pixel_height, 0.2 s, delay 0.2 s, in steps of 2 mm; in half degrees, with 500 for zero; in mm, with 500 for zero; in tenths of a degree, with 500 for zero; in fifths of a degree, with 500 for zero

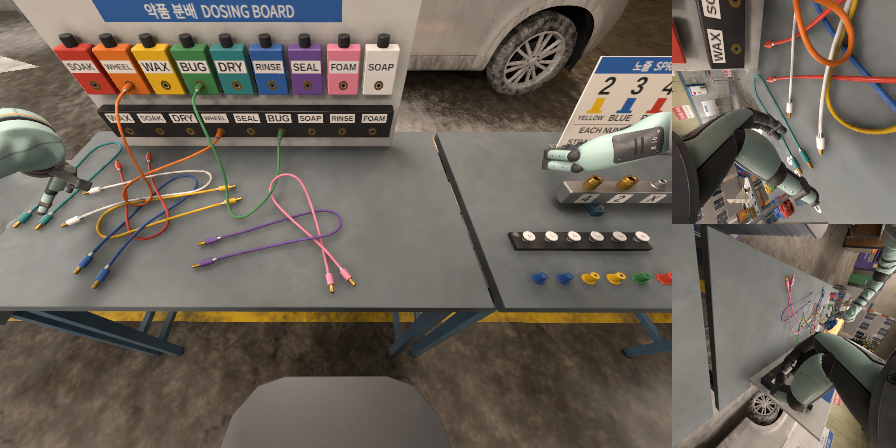R 347 254 321, 1 60 80, -94 27 -19, 0, tips 15 31 90, 16 48 92, 5 37 63. L -602 402 363, -56 74 -36, 27 -25 -93, 79, tips 13 12 103, 18 -79 105, 3 -79 105. Base. Head 0 45. Camera 1330, 0 81 59, 100 0 0

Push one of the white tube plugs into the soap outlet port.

R555153538500500500500t500500500i500500500m500500500 L061196461500500500465t500489500i495503493m502543457 B500500500
